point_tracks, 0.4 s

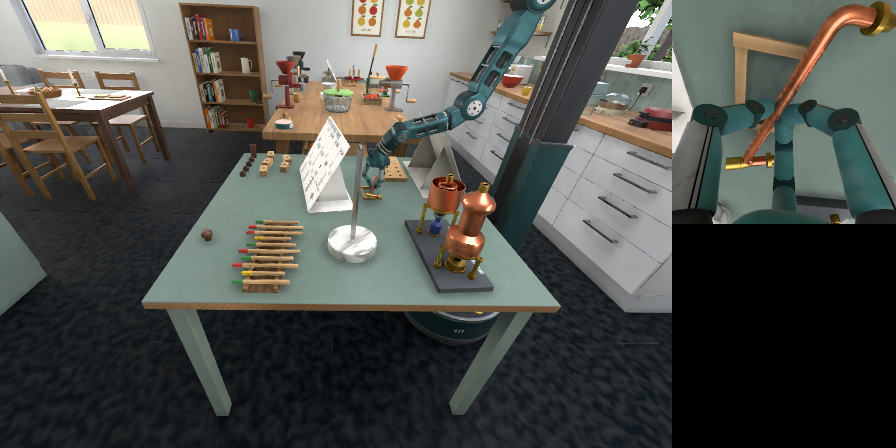R 172 -171 1220, -3 83 56, 97 15 -18, 4, tips 0 -19 151, 5 3 147, -6 3 147. Base. Camera 594, 4 -82 -57
0: (377.4, 157.4, 1.153)
1: (371.6, 183.5, 1.222)
2: (377.2, 184.2, 1.218)
3: (0.000, -0.019, 0.151)
4: (0.005, 0.003, 0.147)
5: (-0.006, 0.003, 0.147)
base: (0.000, 0.000, 0.000)

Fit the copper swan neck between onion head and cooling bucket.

0: (389.5, 140.5, 1.092)
1: (377.1, 168.3, 1.153)
2: (384.3, 170.4, 1.150)
3: (0.000, 0.005, 0.138)
4: (-0.015, -0.009, 0.130)
5: (0.015, -0.009, 0.131)
